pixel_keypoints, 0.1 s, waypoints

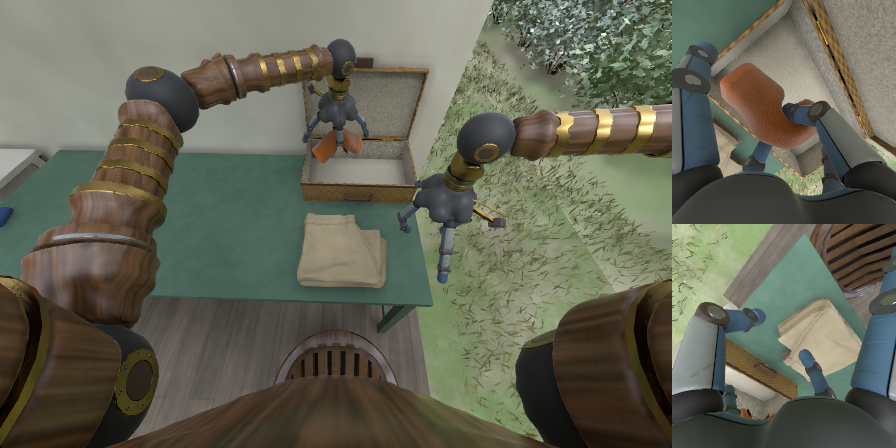R 247 12 611, 0 55 84, -100 -1 1, 77, tips 0 -48 179, 146 0 158, 0 49 179, -146 0 157. L 1 -327 840, -4 34 94, -13 -93 33, 10, tips 0 10 178, 116 0 177, -8 -20 178, -116 0 177. Base. Head 0 56. Camera 1552, 0 -55 -83

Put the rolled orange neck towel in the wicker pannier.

R607463499608505500569505500t500501500i499500501m500500500r500500500 L506330516504365512505372516t500494497i500500500m508511495r499500500 B500500500 E501500
